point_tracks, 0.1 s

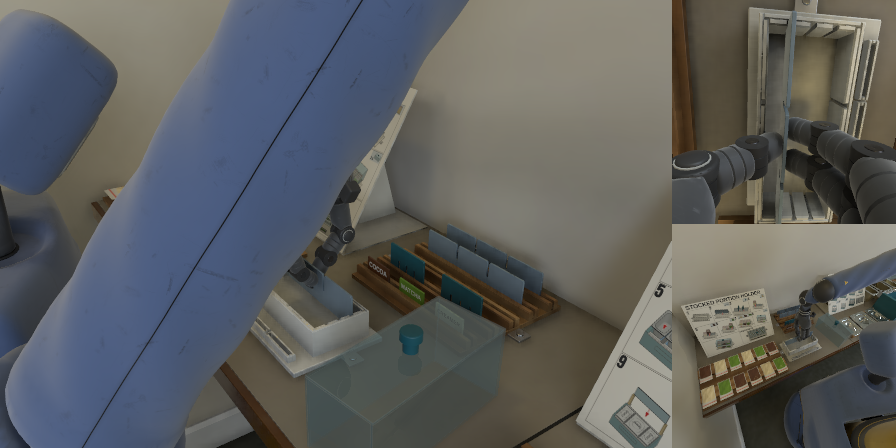R -35 62 916, -6 91 40, -83 18 -53, 0, tips 0 -11 176, 15 9 178, -15 9 178. Base. Camera 518, -1 -90 -44
0: (314.6, 187.9, 0.868)
1: (316.5, 264.9, 0.921)
2: (304.5, 267.8, 0.911)
3: (0.000, -0.011, 0.176)
4: (0.015, 0.009, 0.178)
5: (-0.015, 0.009, 0.178)
base: (0.000, 0.000, 0.000)

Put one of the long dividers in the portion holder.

0: (314.5, 187.8, 0.868)
1: (316.5, 264.8, 0.921)
2: (304.5, 267.8, 0.911)
3: (0.000, -0.013, 0.176)
4: (0.015, 0.011, 0.178)
5: (-0.015, 0.011, 0.178)
